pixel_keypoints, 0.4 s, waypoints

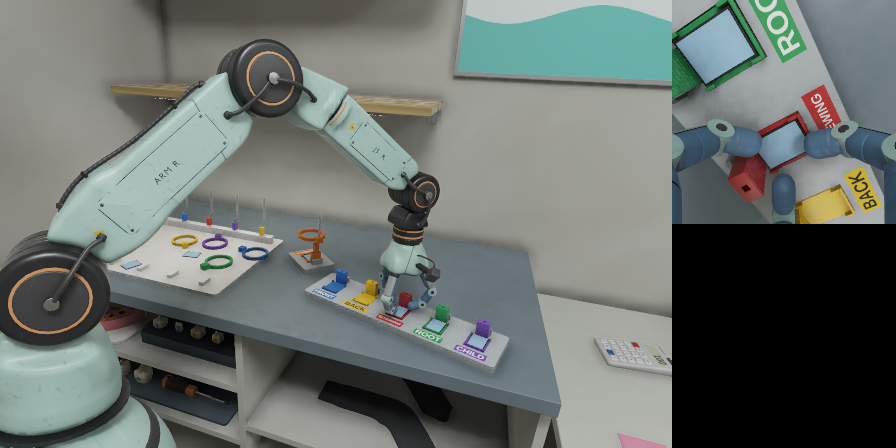R 130 173 864, -6 95 32, -100 -8 5, 34, tips 0 -26 134, 21 12 133, -22 12 134. Base. Camera 487, 4 -94 -35

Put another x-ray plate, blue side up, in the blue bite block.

R540512480551598478518591486t500495499i506503499m494503499 B500500500
